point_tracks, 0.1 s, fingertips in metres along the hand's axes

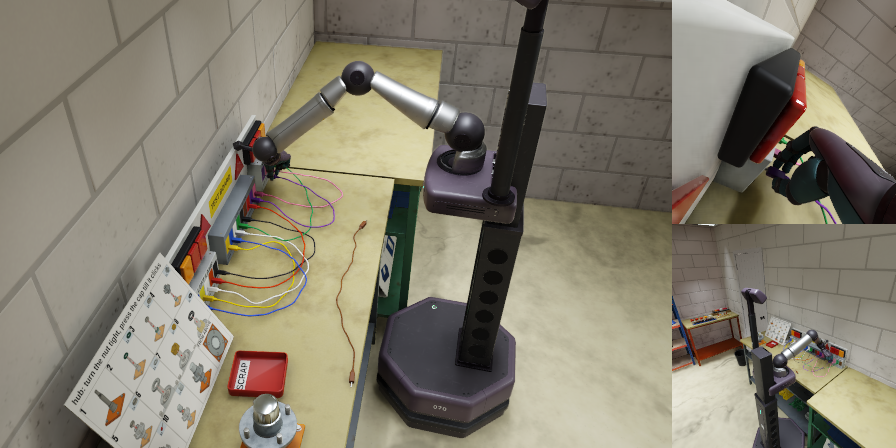R -215 -171 2062, -8 67 74, 27 -70 66, 10, tips 14 33 125, 24 56 126, 6 59 126, -10 41 64, -22 40 58. Base. Camera 2070, 0 -78 -62
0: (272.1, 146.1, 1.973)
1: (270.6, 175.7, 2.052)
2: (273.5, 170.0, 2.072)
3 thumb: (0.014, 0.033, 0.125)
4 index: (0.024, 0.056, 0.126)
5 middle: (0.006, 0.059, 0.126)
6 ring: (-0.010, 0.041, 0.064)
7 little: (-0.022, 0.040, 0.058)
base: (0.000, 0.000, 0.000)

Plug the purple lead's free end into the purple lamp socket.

0: (271.5, 146.0, 1.973)
1: (270.5, 174.7, 2.056)
2: (272.5, 170.9, 2.069)
3 thumb: (0.015, 0.038, 0.124)
4 index: (0.024, 0.053, 0.125)
5 middle: (0.006, 0.058, 0.125)
7 little: (-0.021, 0.040, 0.058)
